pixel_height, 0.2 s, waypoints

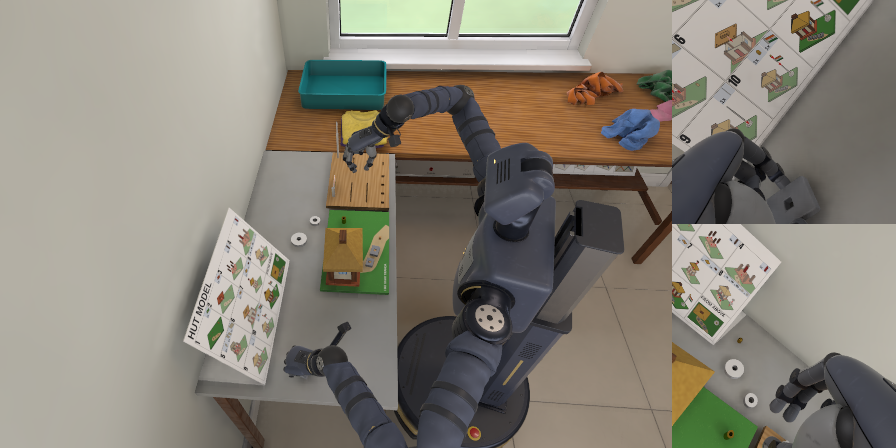R 41 874 948, 0 100 1, -100 0 3, 21, tips 15 29 124, 24 64 125, 6 65 125, -10 40 66, -21 39 60. L -131 1163 449, 0 100 0, 89 1 -46, 18, tips 16 -23 124, 15 -67 125, 6 -45 62, -10 -43 56, -22 -42 51. Base. Camera 1187, -3 77 64, 100 4 0

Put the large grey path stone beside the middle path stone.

R360166313500500500499t500500500m500500500l500500499 L305356053500500500485t500489498i502511498m500501501r500501500l501500500
